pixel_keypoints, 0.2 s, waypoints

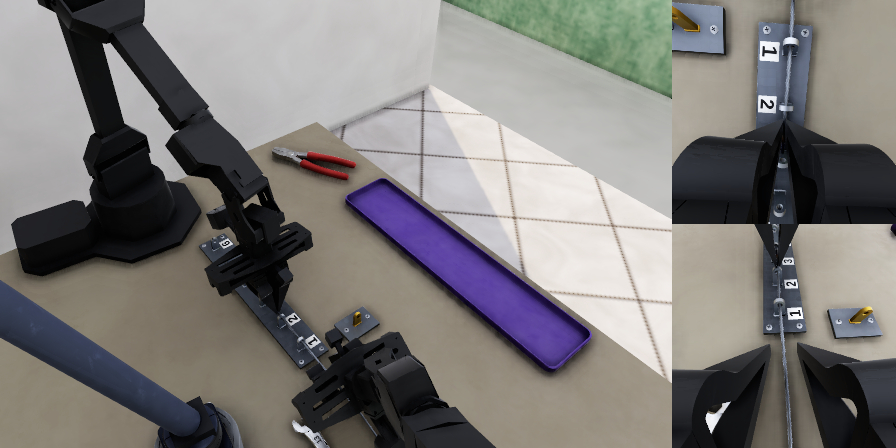R -12 193 730, -36 13 92, 80 -46 38, 24. L -92 119 803, 11 81 58, -78 43 -45, 1. Camera 671, 0 -72 -69

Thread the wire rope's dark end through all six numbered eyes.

R529739499476739495508703502 L420523503432623503441614500
